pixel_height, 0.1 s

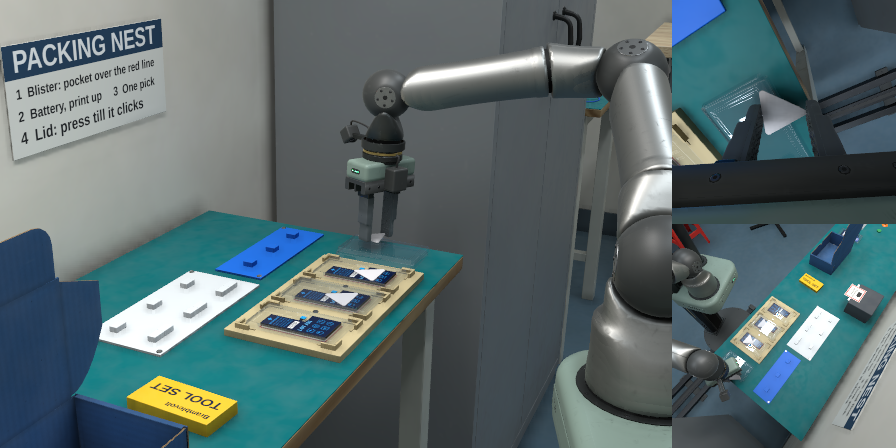R 70 503 1366, -5 100 -4, 74 7 66, 39. Camera 527, 0 34 94, 100 -1 0

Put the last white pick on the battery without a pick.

R375228028500500500495
